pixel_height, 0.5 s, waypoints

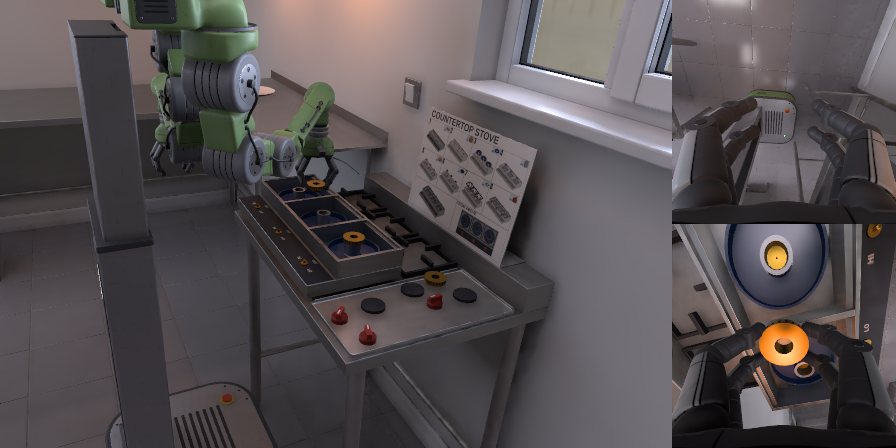R -29 591 1503, 0 100 -1, -98 0 -21, 38, tips 19 -27 146, 18 27 146, -18 27 146, -18 -26 146. L -481 608 1623, 0 100 0, 87 0 49, 60, tips 18 38 147, 18 -38 146, -18 -38 146, -18 38 146. Base. Camera 728, 2 43 90, 100 -5 0

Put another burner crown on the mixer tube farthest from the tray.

R299179120501500500485t500516495i501478493m501479493r501522493 L173168120500500500501t500500500i500499501m500499501r500501501 B500500500
